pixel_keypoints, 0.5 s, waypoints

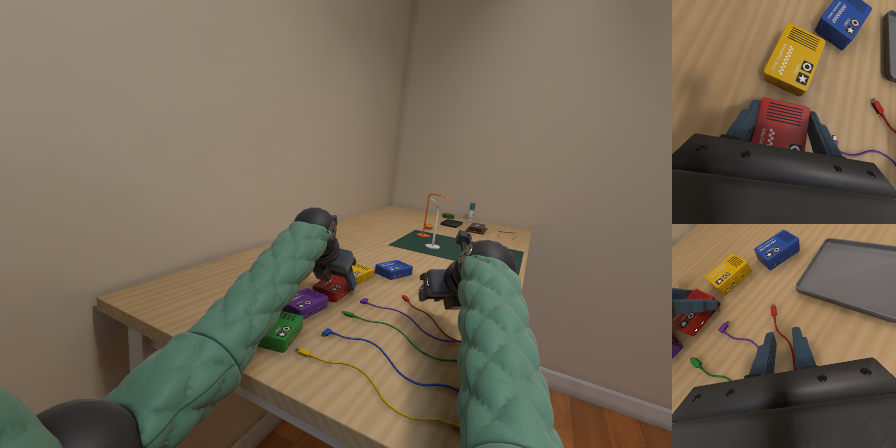R 203 155 774, -21 41 89, 98 4 21, 24. L 6 140 880, 24 62 74, 88 18 -43, 63. Camera 360, 9 -97 -23

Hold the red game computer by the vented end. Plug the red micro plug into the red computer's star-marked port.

R603567569571589563589589560 L489543501515589503489578498
